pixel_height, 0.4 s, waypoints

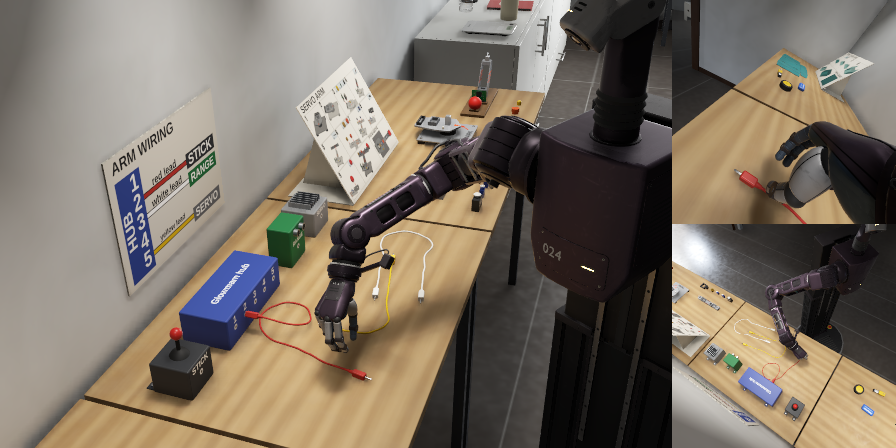R -13 926 1163, 17 98 -11, -54 0 -84, 25, tips 12 20 104, 20 58 105, 6 58 105, -8 34 56, -18 32 50. Base. Camera 1003, -2 50 87, 100 4 0

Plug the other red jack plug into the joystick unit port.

R356362034499499499500t500500500i500500500m501500500r500500499l500500500 B500500500
